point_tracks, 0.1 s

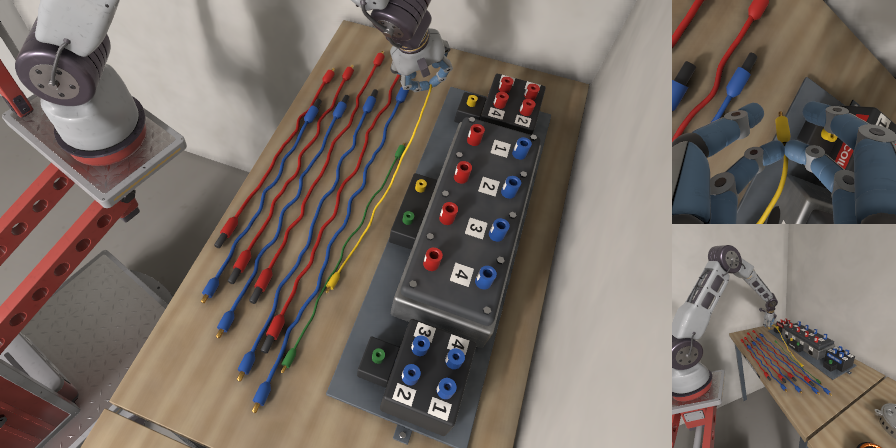R 180 -295 1062, 32 16 93, 91 -34 -25, 33, tips 18 -24 147, 18 24 146, -18 7 143, -18 -7 143. Base. Camera 852, 1 -53 -85
0: (415.0, 46.1, 0.949)
1: (413.2, 79.9, 1.068)
2: (438.3, 69.2, 1.055)
3: (0.018, -0.024, 0.147)
4: (0.018, 0.024, 0.146)
5: (-0.018, 0.007, 0.143)
6: (-0.018, -0.007, 0.143)
base: (0.000, 0.000, 0.000)

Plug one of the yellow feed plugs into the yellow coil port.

0: (422.2, 35.9, 0.950)
1: (419.5, 77.1, 1.064)
2: (443.1, 63.5, 1.056)
5: (-0.018, -0.011, 0.133)
6: (-0.018, 0.011, 0.132)
